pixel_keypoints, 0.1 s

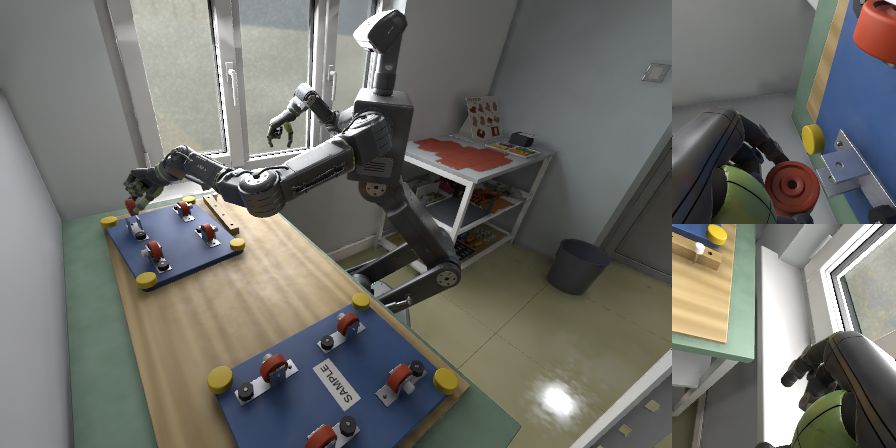R -231 -328 1252, -8 85 52, -97 5 -22, 35, tips 15 12 124, 15 81 125, 6 44 74, -10 40 66, -21 39 60. L -583 -53 872, -59 80 -13, 69 41 -60, 27, tips 16 -17 124, 15 -73 125, 6 -45 63, -10 -42 56, -22 -42 51. Base. Camera 565, 8 -85 -52

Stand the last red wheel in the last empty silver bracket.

R443335500449380499439380501t500500500i500500500m500500500r500500500l500500500 L324424503297475506293469495t500481496i502518496m500500500r500500500l501500500 B500500500
